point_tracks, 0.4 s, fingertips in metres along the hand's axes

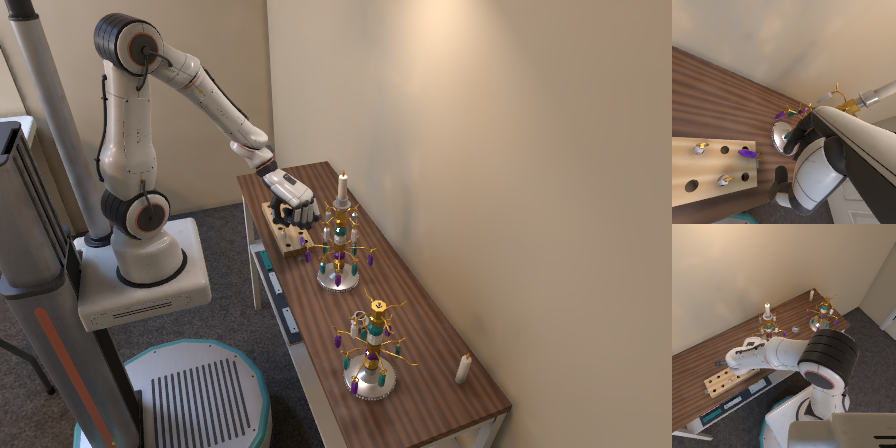R -125 16 1348, -8 89 46, 97 18 -17, 12, tips 25 43 155, 25 91 156, 9 62 106, -14 57 94, -30 56 84. Base. Camera 945, 3 -80 -60
0: (294.9, 191.5, 1.294)
1: (288.0, 227.4, 1.351)
2: (298.4, 229.4, 1.346)
3 thumb: (0.025, 0.043, 0.155)
4 index: (0.025, 0.091, 0.156)
5 middle: (0.009, 0.062, 0.106)
6 ring: (-0.014, 0.057, 0.094)
7 little: (-0.030, 0.056, 0.084)
base: (0.000, 0.000, 0.000)

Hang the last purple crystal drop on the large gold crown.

0: (298.6, 196.5, 1.324)
1: (293.0, 231.3, 1.383)
2: (303.6, 232.0, 1.383)
6 ring: (-0.015, 0.057, 0.094)
